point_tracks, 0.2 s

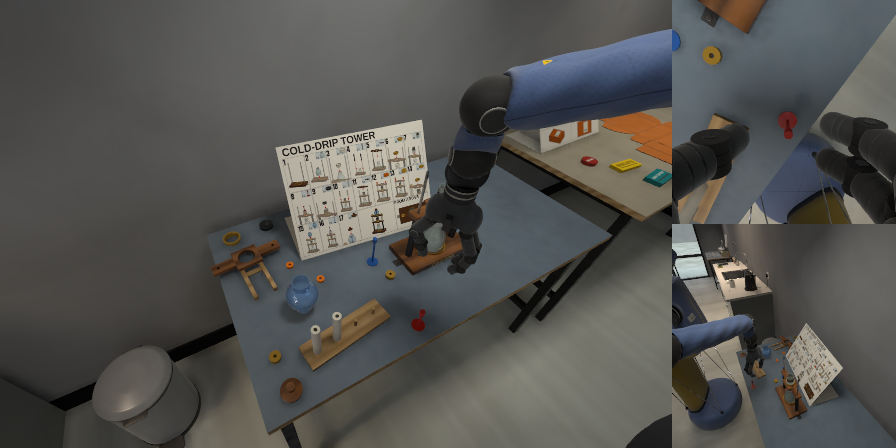R 242 75 722, 1 73 68, 85 36 -40, 52, tips 0 -38 177, 15 36 178, -15 37 178. Base. Head -10 43. Camera 774, 0 -73 -69
0: (450.9, 216.7, 0.640)
1: (423.5, 248.9, 0.736)
2: (453.7, 261.2, 0.708)
3: (0.000, -0.038, 0.177)
4: (0.015, 0.036, 0.178)
5: (-0.015, 0.037, 0.178)
base: (0.000, 0.000, 0.000)
head: (-0.178, 0.752)

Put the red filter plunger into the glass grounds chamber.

0: (444.5, 245.1, 0.652)
1: (418.0, 273.2, 0.747)
2: (447.5, 286.3, 0.719)
4: (0.015, 0.037, 0.178)
